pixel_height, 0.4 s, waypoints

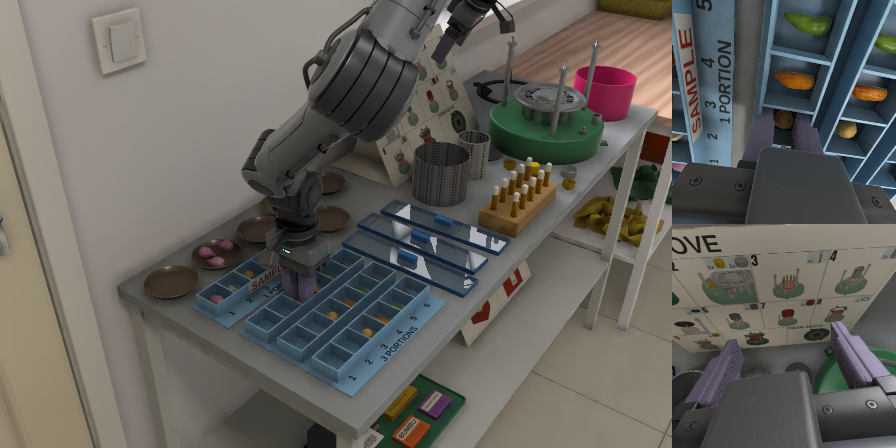R 253 483 1504, -34 87 35, 53 -12 84, 94. L -62 719 905, 1 100 0, 80 -1 -60, 23. Base. Camera 739, 0 53 84, 100 0 0

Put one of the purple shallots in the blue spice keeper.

R448046256 L299288038500500500500 B500500500
